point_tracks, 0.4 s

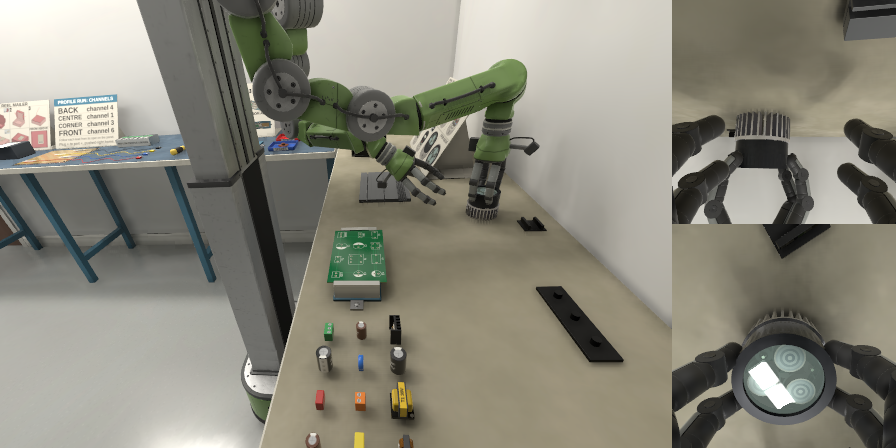R 378 -80 769, 8 86 50, -58 45 -68, 55, tips 18 -35 146, 18 35 146, -18 35 146, -18 -35 146. L 271 -98 826, 83 55 8, 25 -51 82, 83, tips 18 50 146, 18 -50 147, -18 -49 146, -18 50 147. Base. Camera 413, -8 -86 -51
0: (492.4, 144.5, 0.709)
1: (487.4, 185.9, 0.795)
2: (480.0, 197.2, 0.744)
3: (0.018, -0.035, 0.146)
4: (0.018, 0.035, 0.146)
5: (-0.018, 0.035, 0.146)
6: (-0.018, -0.035, 0.146)
10: (398.5, 162.3, 0.816)
11: (434.1, 179.7, 0.868)
12: (434.9, 195.3, 0.783)
13: (0.018, 0.050, 0.146)
14: (0.018, -0.050, 0.147)
15: (-0.018, -0.049, 0.146)
16: (-0.018, 0.050, 0.147)
base: (0.000, 0.000, 0.000)

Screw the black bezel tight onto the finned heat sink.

0: (492.2, 144.4, 0.709)
1: (487.6, 185.2, 0.797)
2: (479.4, 197.7, 0.741)
3: (0.019, -0.041, 0.146)
4: (0.018, 0.041, 0.146)
5: (-0.018, 0.041, 0.146)
6: (-0.018, -0.041, 0.146)
10: (398.4, 162.3, 0.816)
11: (434.0, 179.6, 0.869)
12: (434.7, 195.4, 0.783)
